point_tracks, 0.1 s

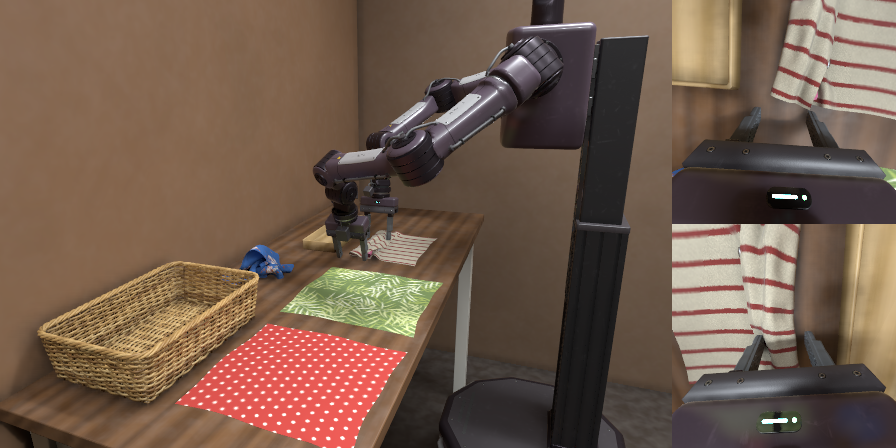R 132 35 1525, -2 99 16, -92 -8 38, 58. L 45 85 1364, 15 82 55, 92 9 -39, 66. Base. Camera 489, -3 -96 -29
0: (378.6, 196.0, 1.506)
1: (389.1, 235.2, 1.510)
2: (365.4, 232.9, 1.540)
10: (345.2, 217.8, 1.298)
11: (365.4, 255.0, 1.347)
12: (337.1, 251.5, 1.380)
base: (0.000, 0.000, 0.000)

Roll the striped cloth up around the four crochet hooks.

10: (346.1, 217.0, 1.304)
11: (366.2, 254.0, 1.353)
12: (338.0, 250.6, 1.386)
